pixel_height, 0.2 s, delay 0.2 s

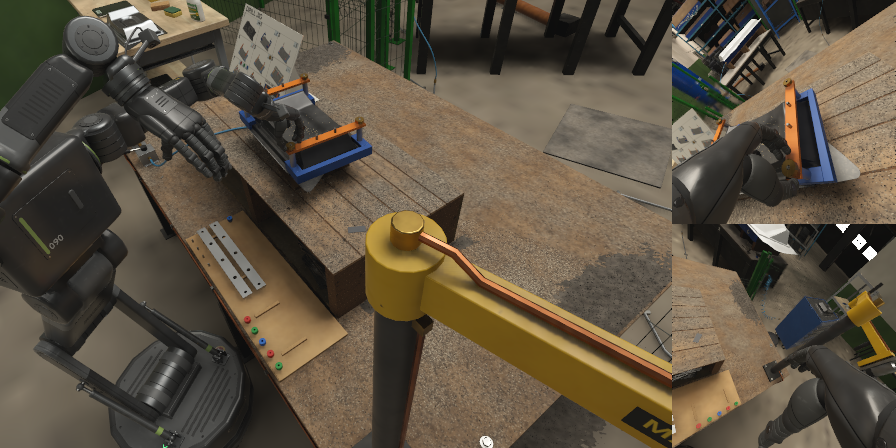R -271 452 594, -1 100 0, 94 1 -33, 96, tips 15 -12 123, 21 106 124, 4 106 125, -13 107 122, -28 104 102. L -163 691 970, -1 100 0, -63 -1 -78, 35, tips 15 -22 125, 24 -72 125, 6 -72 125, -10 -40 66, -22 -39 59. Base. Camera 1090, -4 73 69, 100 5 0

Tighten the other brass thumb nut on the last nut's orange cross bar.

R194159639 L289143395500500500498t500498500i500502500m499501500r500500500l500500499 B500500500
